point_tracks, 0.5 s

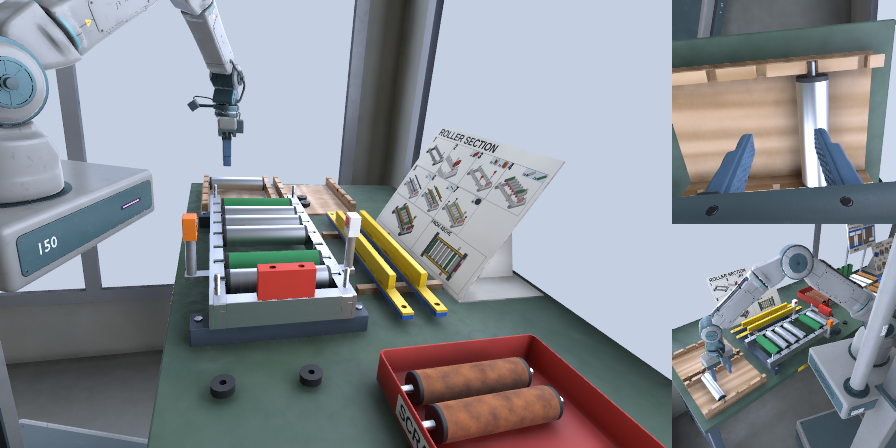R -311 -184 1179, -9 93 35, -27 -36 90, 55. Base. Camera 367, 9 -93 -34
0: (225.7, 115.3, 1.138)
1: (226.3, 161.3, 1.146)
2: (225.4, 155.6, 1.213)
base: (0.000, 0.000, 0.000)

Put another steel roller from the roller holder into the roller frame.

0: (224.0, 124.6, 1.182)
1: (224.6, 168.9, 1.191)
2: (223.9, 162.8, 1.258)
